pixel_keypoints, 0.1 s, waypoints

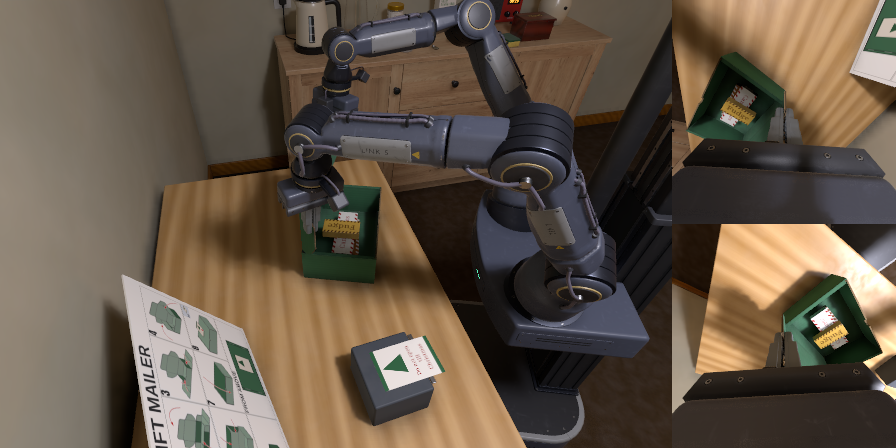R -10 -216 1044, -8 79 61, 73 46 -50, 2. L -50 3 810, -5 66 75, -88 32 -34, 2. Base. Camera 758, -1 -73 -68

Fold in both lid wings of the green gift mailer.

R507310483499375487502380489 L487426519480497513486491515 B499500500
